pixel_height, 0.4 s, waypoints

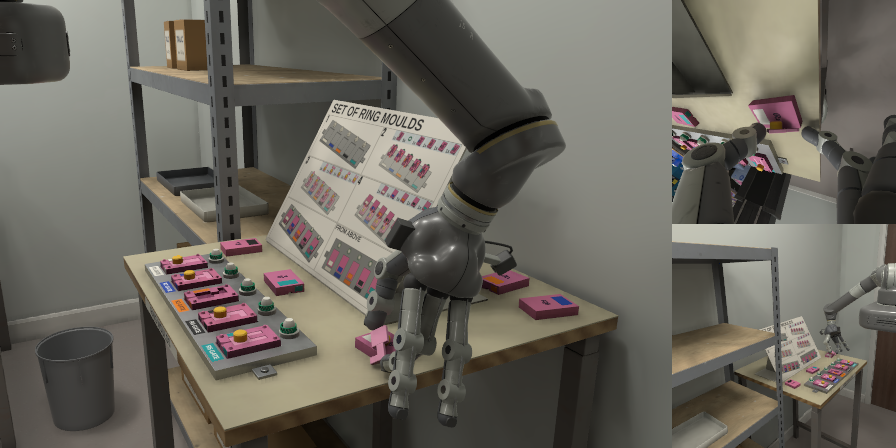R 59 340 677, -43 89 18, 21 29 -93, 48, tips 0 -36 176, 30 125 157, 0 35 178, -30 125 157. Base. Camera 376, 0 28 96, 100 0 0

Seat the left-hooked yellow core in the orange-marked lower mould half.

R383337033500499499499t500502500i500500501m500498500r500500500 B500500500
